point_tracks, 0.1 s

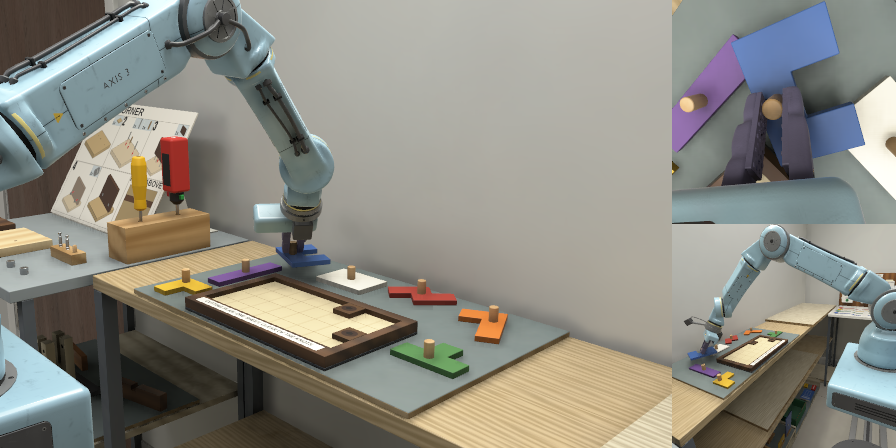R -69 37 1327, -11 69 72, 98 -3 18, 13. Base. Camera 413, 1 -97 -23
0: (301.3, 195.1, 1.240)
1: (286.4, 244.2, 1.324)
2: (305.0, 243.6, 1.330)
base: (0.000, 0.000, 0.000)

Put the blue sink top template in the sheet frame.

0: (280.7, 197.0, 1.208)
1: (278.3, 246.5, 1.297)
2: (295.7, 247.2, 1.294)
